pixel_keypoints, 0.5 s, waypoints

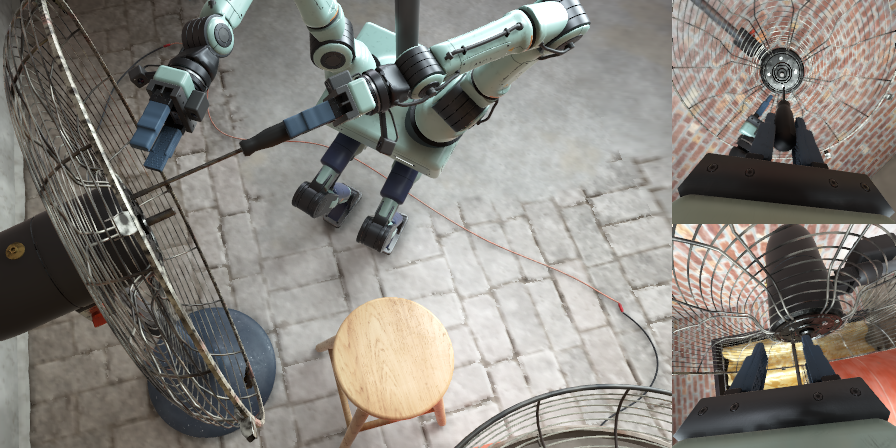R -274 -105 811, -30 88 -38, 1 40 92, 50. L -67 -146 840, -89 42 -18, 22 5 -97, 26. Camera 1775, 1 -42 -91

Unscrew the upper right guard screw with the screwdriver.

R347297500 L522314503454358519453360489
